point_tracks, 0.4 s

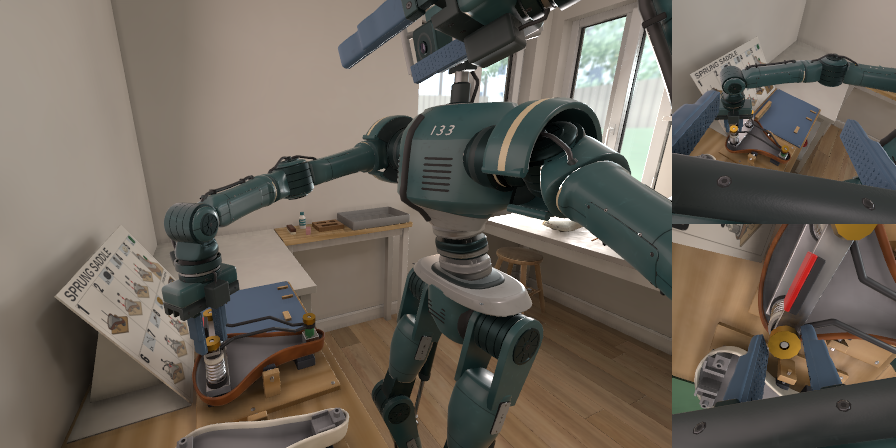R -215 199 543, 3 96 27, 49 -25 84, 31. L 57 -166 324, -66 14 74, 71 -19 68, 110. Base. Camera 480, -2 -96 -28
0: (199.9, 274.4, 0.511)
1: (197.5, 347.1, 0.522)
2: (221.9, 330.6, 0.565)
10: (518.3, -22.1, 0.236)
11: (423.9, 70.2, 0.368)
12: (347.6, 49.4, 0.280)
base: (0.000, 0.000, 0.000)

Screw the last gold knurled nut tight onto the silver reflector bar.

0: (199.1, 274.0, 0.510)
1: (209.9, 346.9, 0.520)
2: (209.7, 330.0, 0.566)
10: (518.5, -22.3, 0.236)
11: (423.9, 70.1, 0.368)
12: (347.6, 49.3, 0.280)
